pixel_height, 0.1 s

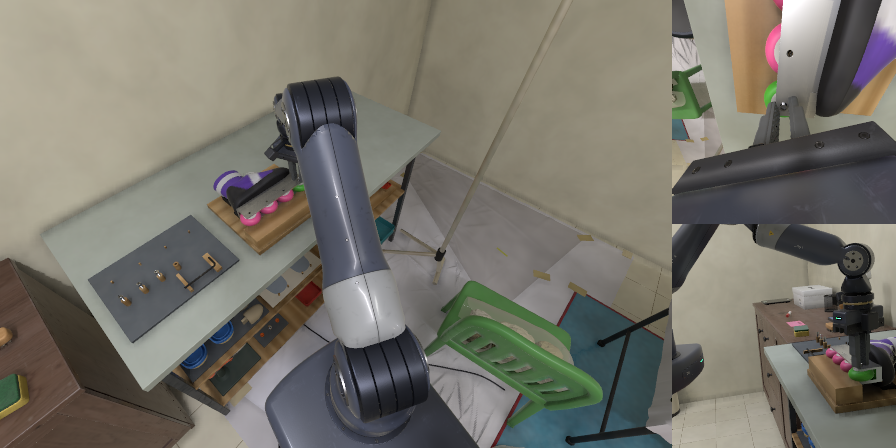R -104 621 686, 1 100 1, -94 0 35, 15. Base. Camera 720, 1 78 63, 100 -1 0

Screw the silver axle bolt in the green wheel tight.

R297176099500495500500
